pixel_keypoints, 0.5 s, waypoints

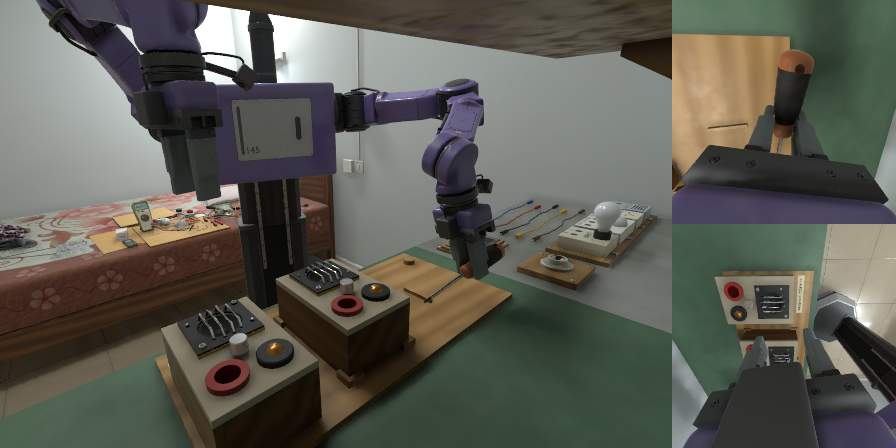R -181 -48 437, 4 95 32, -76 -18 63, 54. L 253 82 631, 29 92 25, 44 11 -89, 29. Camera 1184, -4 -95 -32

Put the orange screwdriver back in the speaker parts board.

R342294500374448500346438500 L638523529642615551623604526
